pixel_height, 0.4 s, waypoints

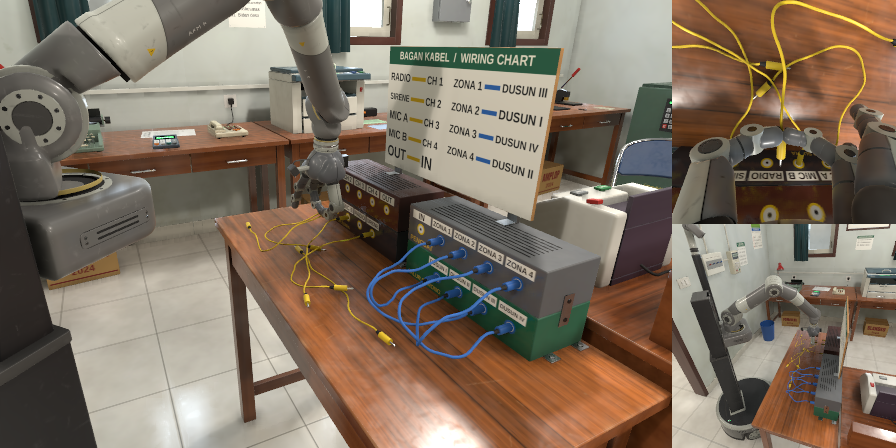R -33 408 1094, -5 99 11, -54 -12 83, 0, tips 0 -13 158, 30 95 176, 0 8 160, -30 98 175. Base. Camera 494, 0 37 93, 100 0 0

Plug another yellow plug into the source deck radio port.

R337229037500510500500t500509495i500501500m500486492r500500500 B500500500
